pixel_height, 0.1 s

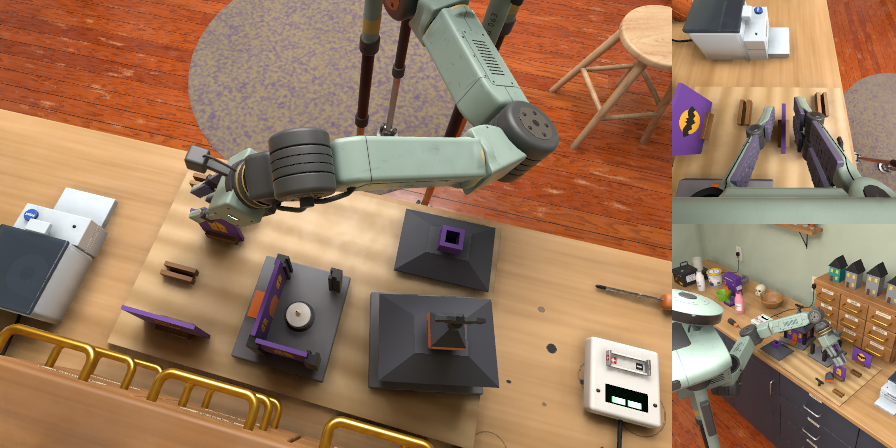R -201 586 293, -66 73 18, 26 0 97, 24. Base. Camera 713, -1 91 41, 100 1 0

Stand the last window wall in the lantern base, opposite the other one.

R209212102 B500500500
